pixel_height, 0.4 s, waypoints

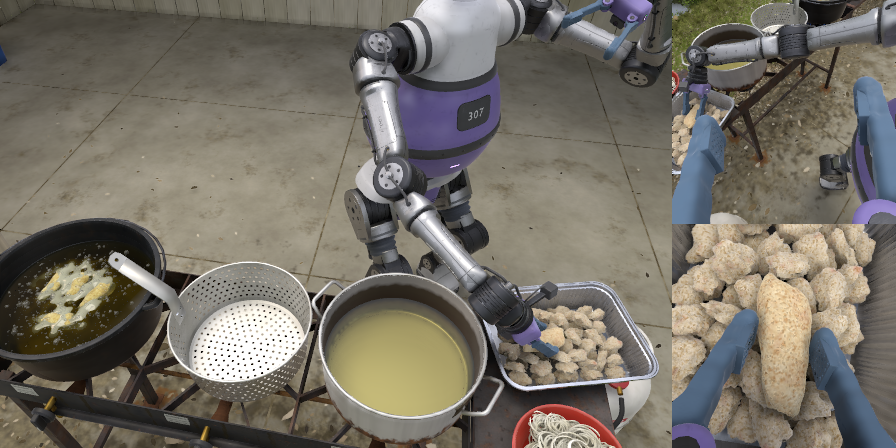R 428 905 572, 68 73 7, 13 -2 -99, 41. L 523 459 1014, -79 42 -44, -56 -23 79, 100. Camera 960, 0 70 71, 100 0 0

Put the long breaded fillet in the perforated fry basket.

R543336060500500499492 L587035501
